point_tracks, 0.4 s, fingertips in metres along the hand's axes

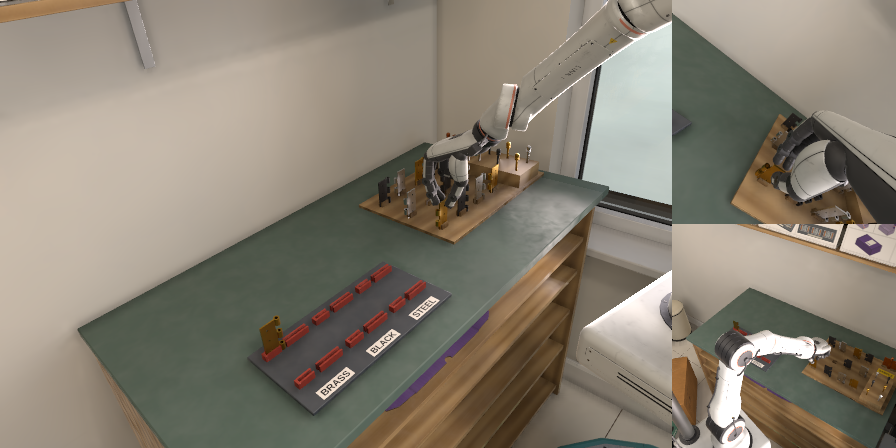R 265 -63 1181, 6 82 57, -70 -37 61, 11, tips 22 50 177, 34 82 178, 9 83 178, -14 57 94, -30 55 84. Base. Camera 671, -11 -85 -51
0: (446.5, 153.1, 1.113)
1: (448.4, 199.5, 1.172)
2: (437.7, 195.2, 1.191)
3 thumb: (0.022, 0.050, 0.177)
4 index: (0.034, 0.082, 0.178)
5 middle: (0.009, 0.083, 0.178)
6 ring: (-0.014, 0.057, 0.094)
7 little: (-0.030, 0.055, 0.084)
base: (0.000, 0.000, 0.000)

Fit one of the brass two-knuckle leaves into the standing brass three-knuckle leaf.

0: (446.1, 156.8, 1.118)
1: (446.3, 202.1, 1.180)
2: (439.5, 199.3, 1.192)
3 thumb: (0.021, 0.059, 0.177)
4 index: (0.034, 0.073, 0.179)
5 middle: (0.009, 0.075, 0.178)
7 little: (-0.030, 0.055, 0.085)
